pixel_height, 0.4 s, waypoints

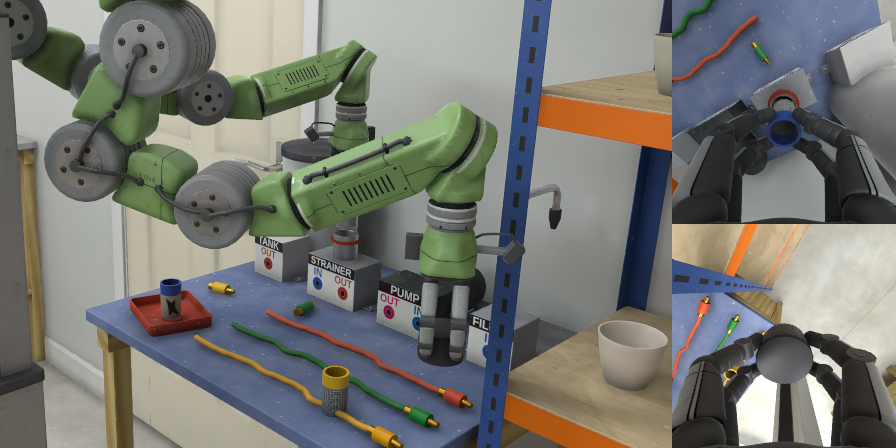R 153 455 980, 1 100 0, -14 0 -99, 43, tips 18 -29 146, 18 30 146, -18 29 146, -18 -28 146. L 41 447 1607, 0 100 0, -29 0 96, 17, tips 19 16 146, 18 -17 146, -18 -17 146, -18 17 146. Base. Camera 667, 1 30 95, 100 -4 0

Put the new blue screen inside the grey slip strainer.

R441337212500500500486t500521493i505471491m505471489r505528490 L347196214500500500486t499491497i500512496m500514495r500487495 B500500500
